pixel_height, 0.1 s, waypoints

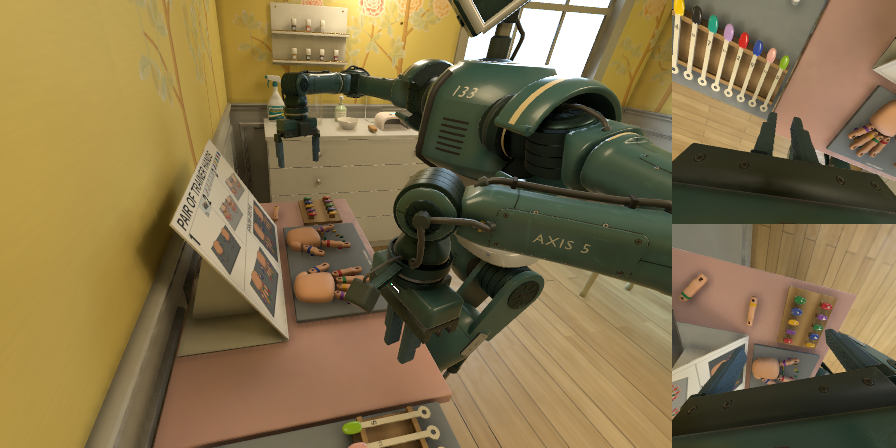R -97 317 921, 5 100 -8, 78 1 62, 110. L 100 345 285, 0 100 1, -43 -1 90, 21. Base. Camera 488, 2 50 87, 100 -4 0

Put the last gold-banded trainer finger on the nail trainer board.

R294163165509511505500 L398343144499501500500 B500500500
